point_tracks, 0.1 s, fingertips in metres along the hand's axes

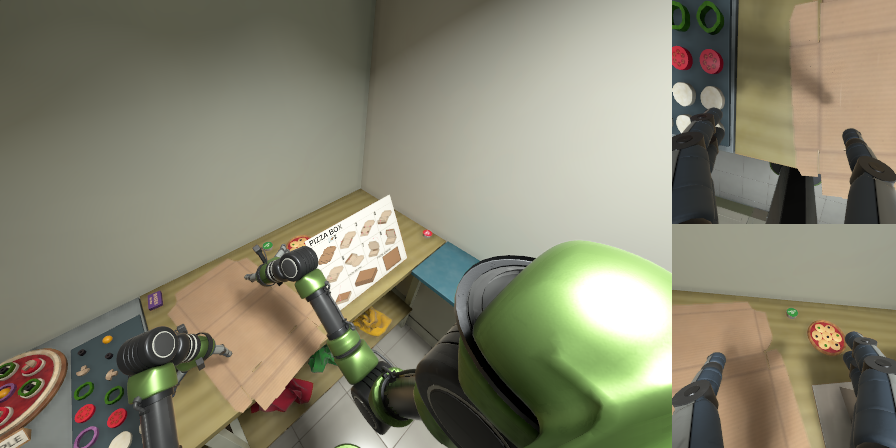R -225 128 804, -35 -5 93, 77 -58 26, 126, tips 0 -75 146, 12 74 147, -12 74 147. L -368 398 668, -22 75 62, 73 -29 62, 126, tips 0 75 145, 12 -74 147, -12 -74 147. Base. Head -33 41. Camera 1699, 0 -75 -66
0: (270.1, 270.5, 0.692)
1: (247.0, 276.2, 0.785)
2: (284.6, 248.4, 0.823)
3 thumb: (0.000, -0.075, 0.146)
4 index: (0.012, 0.074, 0.147)
5 middle: (-0.012, 0.074, 0.147)
10: (193.9, 350.1, 0.594)
11: (226.8, 352.5, 0.713)
12: (169.1, 388.0, 0.623)
13 thumb: (0.000, 0.075, 0.145)
14 index: (0.012, -0.074, 0.147)
15 middle: (-0.012, -0.074, 0.147)
base: (0.000, 0.000, 0.000)
head: (-0.571, 0.723)

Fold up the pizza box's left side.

0: (269.4, 273.6, 0.729)
1: (254.7, 296.2, 0.809)
2: (287.8, 265.4, 0.866)
10: (201.2, 345.5, 0.610)
11: (233.8, 348.3, 0.729)
12: (180.4, 386.6, 0.636)
